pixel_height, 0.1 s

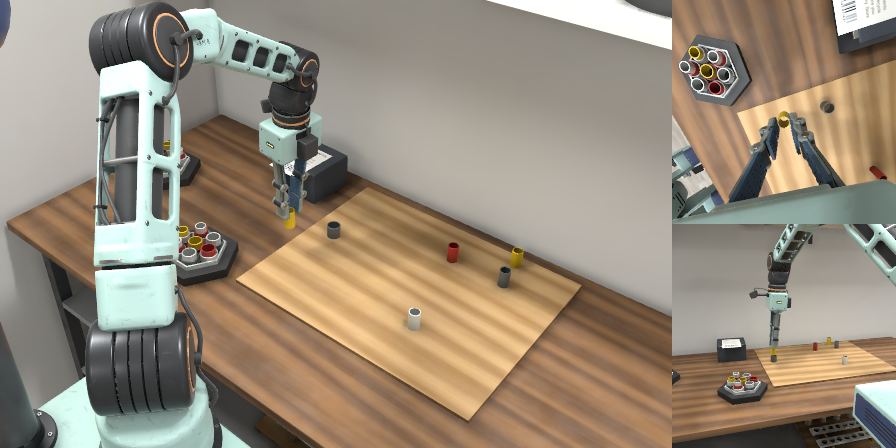R -78 780 1095, -5 100 5, 68 -1 73, 20. Base. Camera 907, 1 60 80, 100 -1 0

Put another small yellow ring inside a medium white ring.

R264206127499481501496 B500500500
